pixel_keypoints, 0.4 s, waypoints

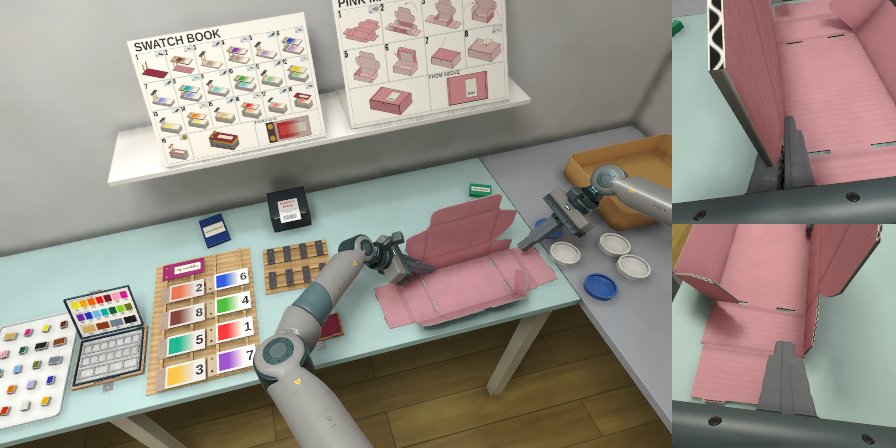R 517 59 1149, -57 64 52, -26 -74 62, 0. L 256 121 1160, 80 21 56, 27 71 -65, 3. Base. Camera 1763, -7 -66 -75

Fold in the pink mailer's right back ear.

R702475546669522533664511538 L560555505591569506589563502 B500499500
